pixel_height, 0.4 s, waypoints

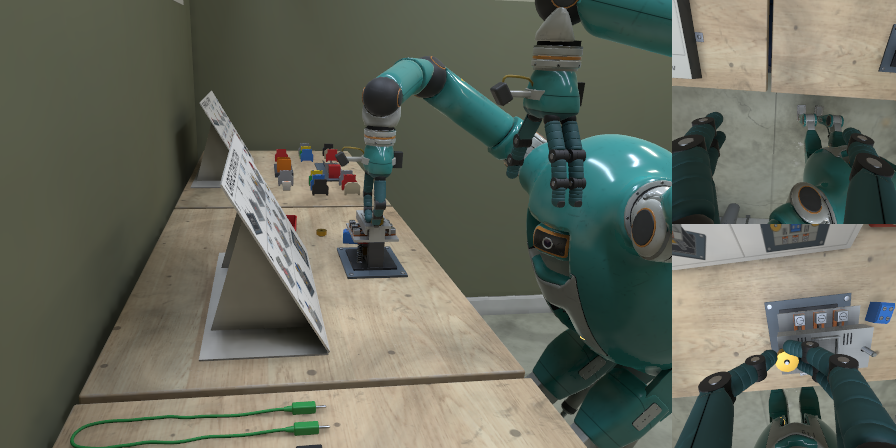R 87 324 1012, 0 100 0, -8 0 100, 12, tips 0 -16 144, 12 7 144, -12 20 147. L 282 170 714, 0 100 0, -15 0 99, 126, tips 0 75 145, 12 -74 147, -12 -74 147. Base. Camera 443, 1 32 95, 100 -3 0

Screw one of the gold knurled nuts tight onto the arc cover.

R373201147501471499512t500493501i500511501m500505500 L538179274500500500500
